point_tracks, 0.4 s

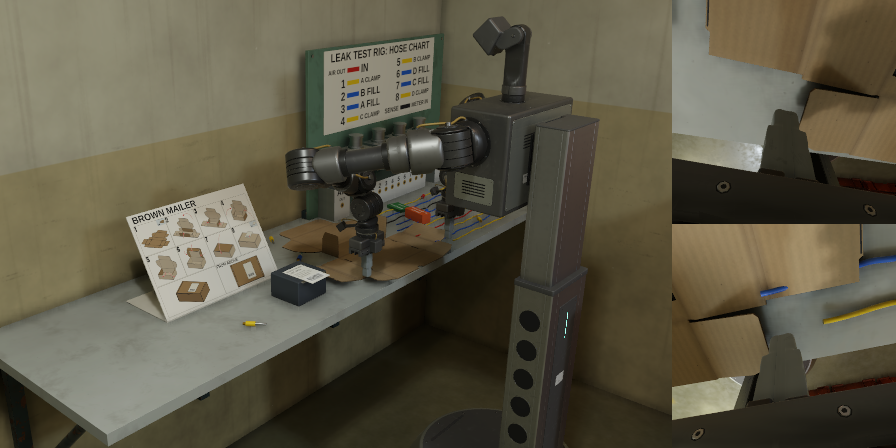R 382 35 2481, -3 95 32, 67 -22 71, 0. L 92 143 2179, 2 93 37, 67 -28 69, 0. Base. Camera 1721, 1 -94 -34
0: (450.2, 199.5, 2.443)
1: (445.8, 234.0, 2.474)
2: (449.0, 232.7, 2.488)
10: (365.9, 233.8, 2.135)
11: (368.0, 269.9, 2.186)
12: (363.8, 272.1, 2.172)
base: (0.000, 0.000, 0.000)

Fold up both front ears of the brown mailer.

0: (449.5, 203.1, 2.446)
1: (445.1, 237.5, 2.478)
2: (448.4, 236.2, 2.492)
10: (365.6, 238.0, 2.140)
11: (367.7, 273.9, 2.191)
12: (363.5, 276.2, 2.177)
